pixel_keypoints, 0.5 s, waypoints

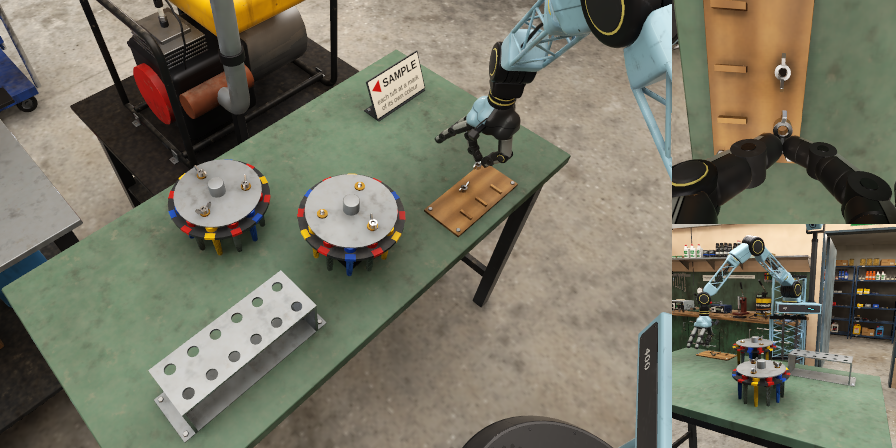R 362 -166 1302, -1 59 81, -69 -58 42, 0, tips 0 -14 175, 30 112 167, 0 9 177, -30 111 168. Base. Camera 1036, 0 -59 -80

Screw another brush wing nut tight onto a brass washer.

R619340430615403435605395436t500508497i500486509m500487495r500489506 B500500500
